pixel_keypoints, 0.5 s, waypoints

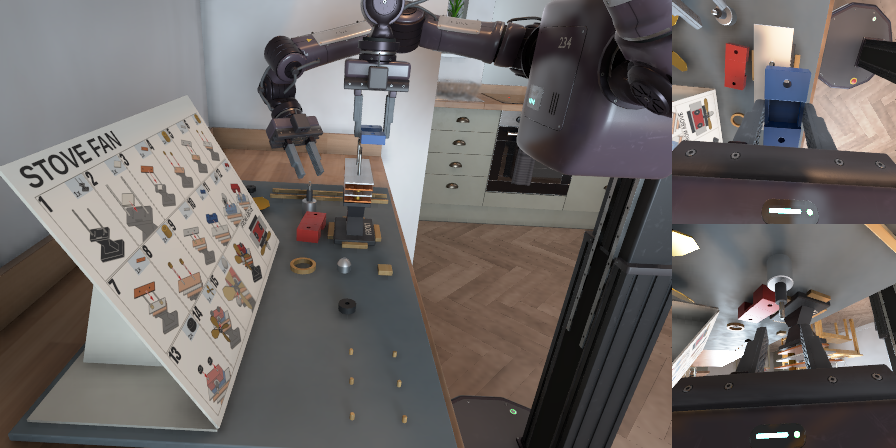R -56 -115 917, 36 90 -23, 82 -19 54, 36. L 66 -171 786, -5 91 41, 100 5 1, 41. Base. Camera 381, 5 -91 -40

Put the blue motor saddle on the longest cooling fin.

R454348500 L528264506537367505510365505 B500500500
